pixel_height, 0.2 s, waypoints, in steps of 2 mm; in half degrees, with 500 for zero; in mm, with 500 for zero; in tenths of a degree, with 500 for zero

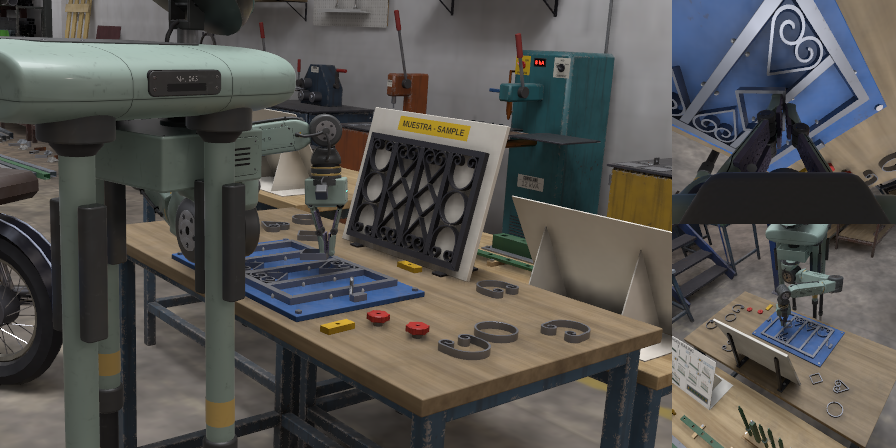R 1 438 1737, 6 100 -7, 99 -7 -12, 3. Base. Camera 1359, 1 22 98, 100 -4 0

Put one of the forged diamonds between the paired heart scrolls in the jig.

R317254451499502500497 B500500500
